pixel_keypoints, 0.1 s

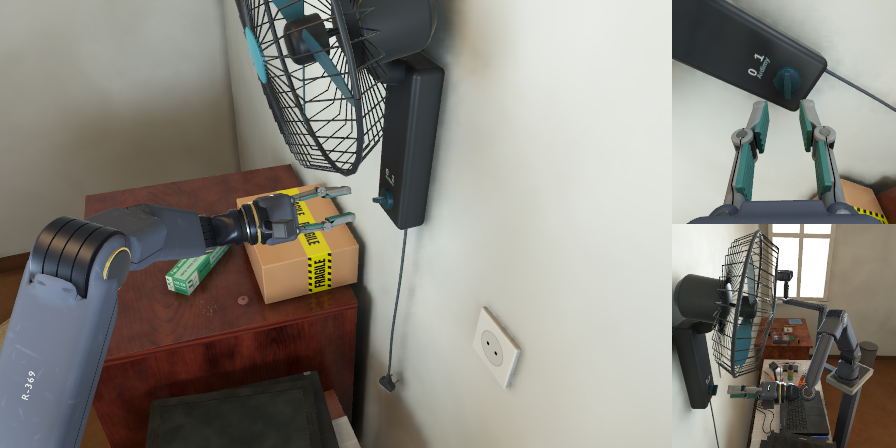R 10 -31 880, 93 -21 29, 17 97 16, 30. Camera 1723, 1 -79 -61

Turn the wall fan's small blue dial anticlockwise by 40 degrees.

R434492499504446499509492499
